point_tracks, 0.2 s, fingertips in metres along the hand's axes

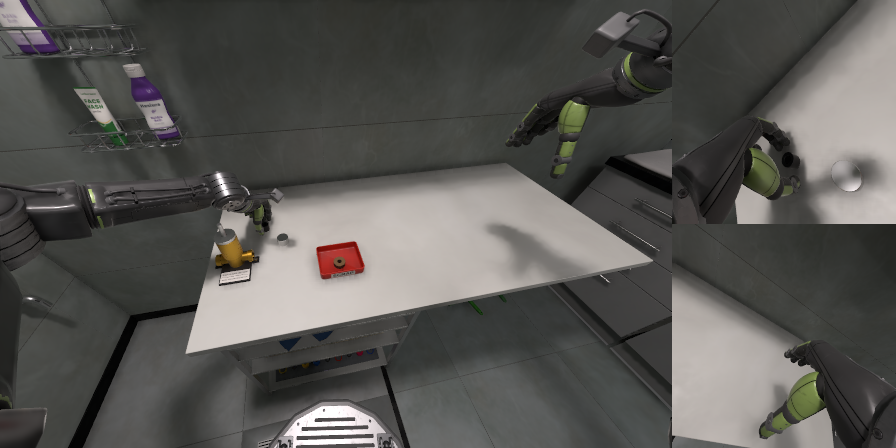R 355 -125 402, 0 73 69, -2 -69 73, 96, tips 15 -12 123, 21 106 124, 4 106 125, -13 107 122, -28 104 102. L -219 0 681, 0 72 69, 1 69 -72, 46, tips 15 -16 125, 24 -78 126, 6 -76 125, -10 -41 66, -21 -39 60. Camera 494, 0 -72 -69
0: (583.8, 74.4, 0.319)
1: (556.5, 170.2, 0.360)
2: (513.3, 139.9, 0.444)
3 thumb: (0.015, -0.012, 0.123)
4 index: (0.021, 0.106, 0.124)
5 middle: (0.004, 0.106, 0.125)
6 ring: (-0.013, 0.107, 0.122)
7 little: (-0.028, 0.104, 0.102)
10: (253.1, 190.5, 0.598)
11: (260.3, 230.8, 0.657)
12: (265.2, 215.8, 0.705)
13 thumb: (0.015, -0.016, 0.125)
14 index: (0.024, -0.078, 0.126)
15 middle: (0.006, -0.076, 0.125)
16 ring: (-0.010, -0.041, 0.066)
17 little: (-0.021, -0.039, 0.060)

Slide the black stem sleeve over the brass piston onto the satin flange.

0: (583.8, 74.4, 0.319)
1: (556.6, 170.2, 0.360)
2: (513.4, 139.9, 0.444)
10: (253.5, 192.2, 0.602)
11: (261.4, 229.7, 0.668)
12: (264.8, 219.2, 0.701)
13 thumb: (0.015, -0.025, 0.125)
14 index: (0.024, -0.065, 0.126)
15 middle: (0.006, -0.064, 0.125)
